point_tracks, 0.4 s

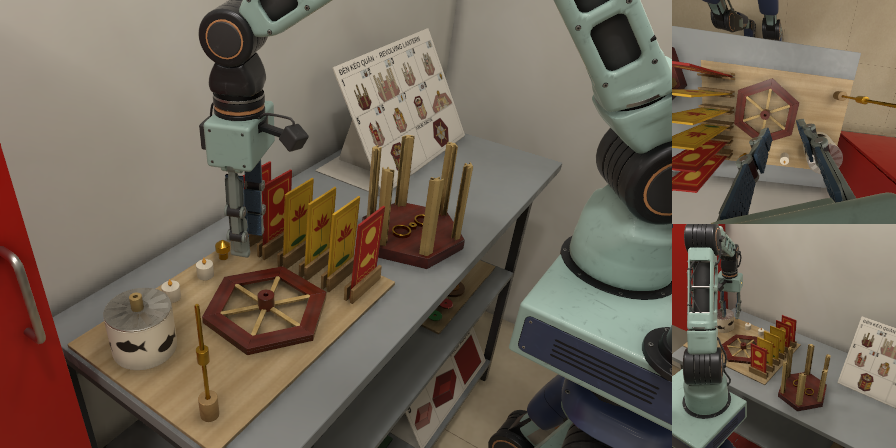R -126 11 846, -3 84 55, -23 53 -82, 45. Base. Camera 1501, 4 -84 -55
0: (241.7, 154.5, 0.780)
1: (254.4, 218.4, 0.873)
2: (238.0, 243.1, 0.819)
base: (0.000, 0.000, 0.000)

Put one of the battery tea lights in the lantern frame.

0: (213.6, 160.2, 0.867)
1: (222.1, 217.2, 0.960)
2: (216.5, 240.5, 0.905)
